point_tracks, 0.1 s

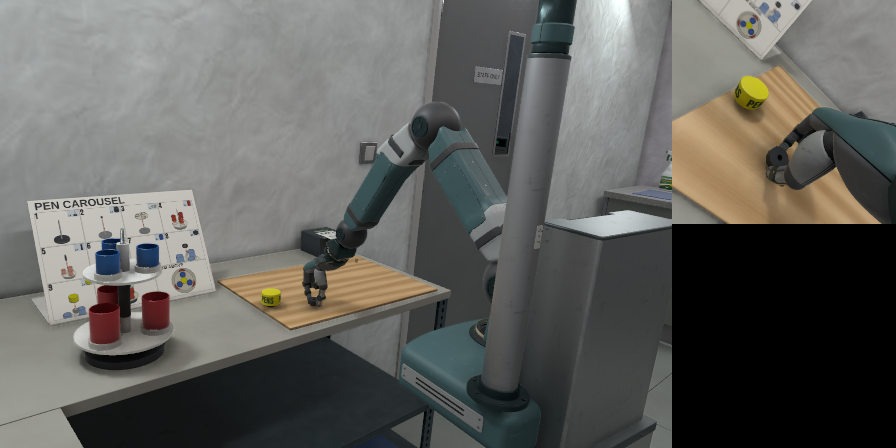R -58 199 1426, -7 97 23, -62 -22 75, 15, tips 15 25 124, 15 67 125, 6 44 69. Camera 564, 7 -97 -24
0: (315.7, 254.5, 1.398)
1: (317.0, 299.9, 1.413)
2: (309.3, 295.6, 1.439)
3: (0.015, 0.025, 0.124)
4: (0.015, 0.067, 0.125)
5: (0.006, 0.044, 0.069)

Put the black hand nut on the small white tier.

0: (315.6, 254.6, 1.398)
1: (315.4, 299.1, 1.418)
2: (310.9, 296.6, 1.434)
3: (0.016, 0.039, 0.121)
4: (0.017, 0.055, 0.122)
5: (0.006, 0.044, 0.065)
